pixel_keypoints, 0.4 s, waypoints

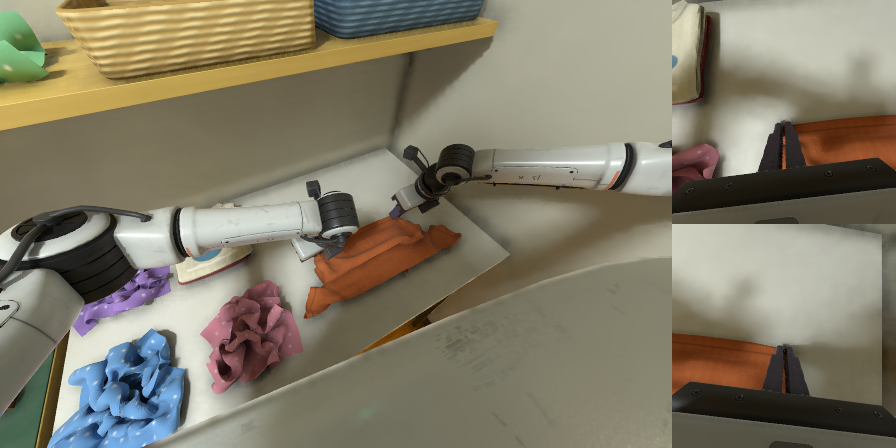R 177 -30 663, -18 31 93, 88 -38 30, 5. L -51 69 586, -20 32 93, 84 -43 33, 6. Base. Head -20 52. Camera 1312, 0 -62 -79

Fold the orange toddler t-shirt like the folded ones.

R578460503553488500563482504 L488521508486534508475543503
